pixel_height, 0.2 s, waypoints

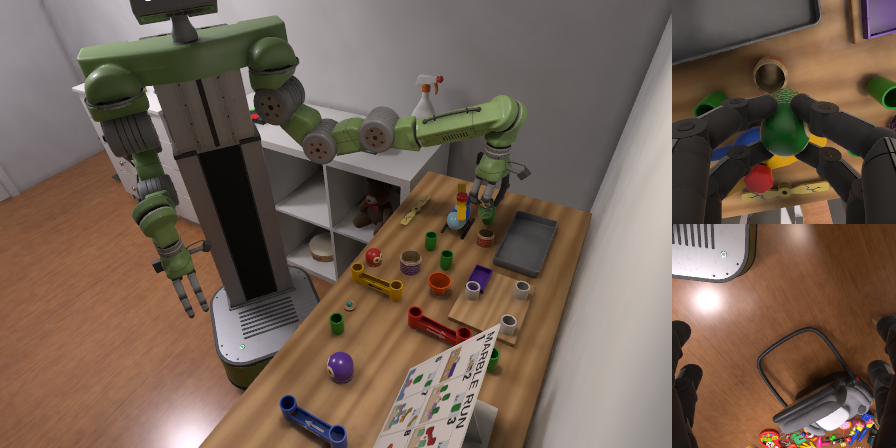R -444 794 711, 2 100 -1, 47 -1 -88, 126, tips 18 -74 147, 18 74 147, -18 74 147, -18 -74 147. L 359 698 891, 0 100 0, -76 0 -66, 8, tips 20 11 145, 18 -13 144, -18 -14 145, -18 15 145. Base. Camera 858, -5 64 77, 100 8 0

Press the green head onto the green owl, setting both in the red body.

R191290065500500500500 L490203146501499500492t498490495i500514494m500516493r500484493 B500500500
